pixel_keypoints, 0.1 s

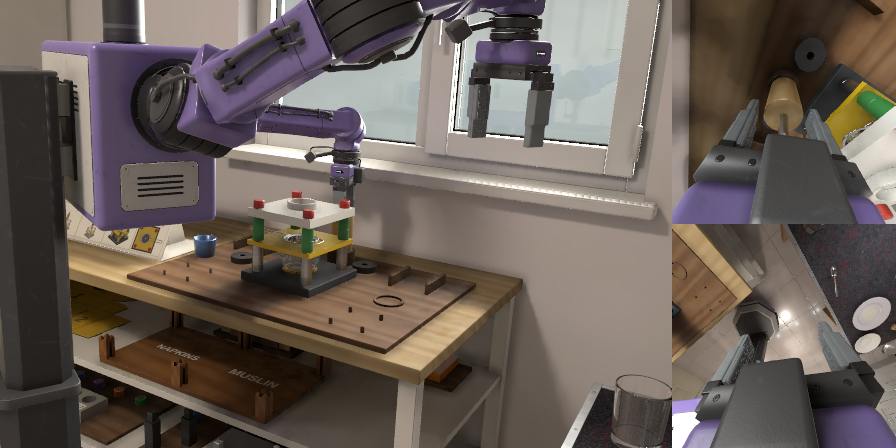R 231 -124 934, -4 97 24, 54 23 -81, 94. L 18 -28 1662, -4 97 23, -28 21 -93, 69. Base. Camera 515, 4 -97 -24

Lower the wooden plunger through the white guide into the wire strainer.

R675229500 L509414501501492502511481502 B500500500
